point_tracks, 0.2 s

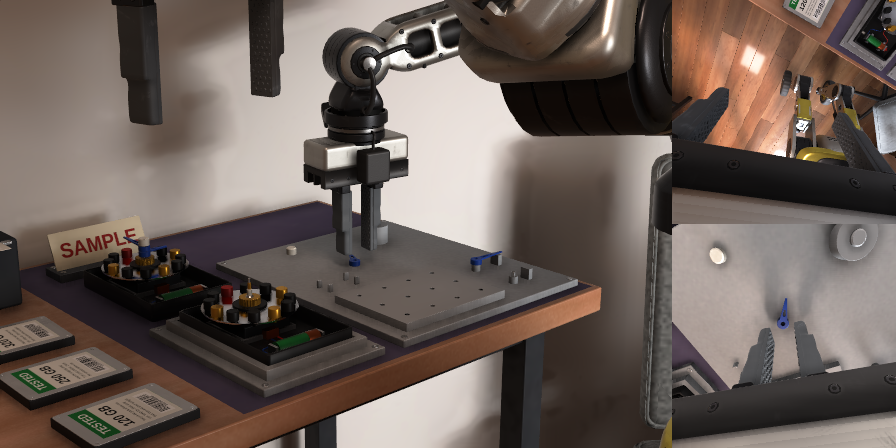R 24 19 1263, 1 96 29, 85 -16 50, 23. L -85 -89 738, 1 96 29, 57 -24 79, 110. Base. Camera 1266, -1 -96 -28
0: (355.3, 136.8, 1.228)
1: (339.8, 242.9, 1.252)
2: (371.4, 236.6, 1.274)
10: (200.5, -97.3, 0.703)
11: (268.4, 76.8, 0.789)
12: (138.9, 105.0, 0.687)
base: (0.000, 0.000, 0.000)

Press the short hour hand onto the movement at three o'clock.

0: (355.5, 139.4, 1.230)
1: (339.8, 245.4, 1.253)
2: (371.4, 239.2, 1.275)
10: (200.7, -96.9, 0.704)
11: (268.6, 77.1, 0.789)
12: (139.1, 105.4, 0.687)
